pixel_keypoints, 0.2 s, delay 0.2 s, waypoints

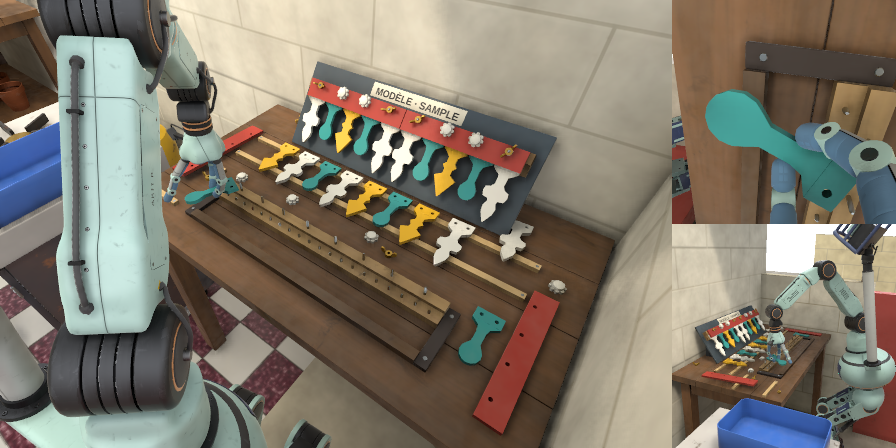R -293 -83 918, -4 76 65, 88 -29 39, 71, tips 0 -95 140, 18 8 149, -14 7 149. Base. Camera 676, -2 -70 -71

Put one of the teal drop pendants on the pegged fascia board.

R382391490375470485406448498i497500499m504499499
